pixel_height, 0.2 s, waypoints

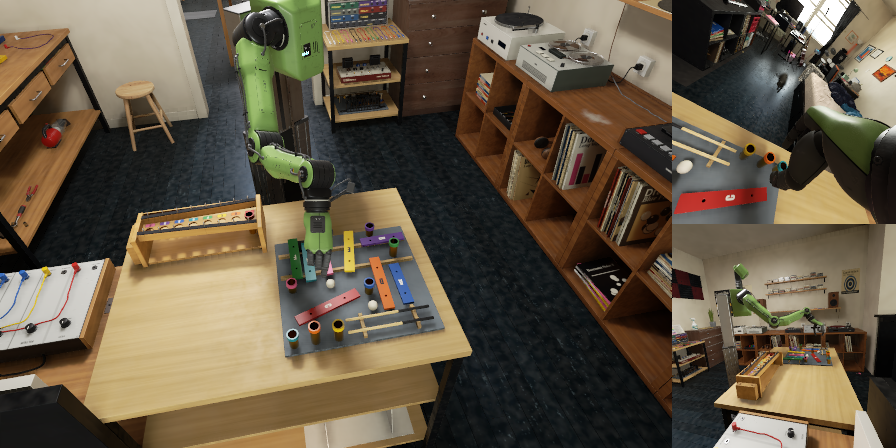R -56 751 672, -5 100 -2, 2 -2 -100, 25, tips 15 19 124, 15 75 125, 6 43 74, -10 40 66. Base. Camera 981, -2 68 74, 100 3 0

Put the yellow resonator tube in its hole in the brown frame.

R323266220500500500499t500500500i500500500m500500500r500500500 B500500500
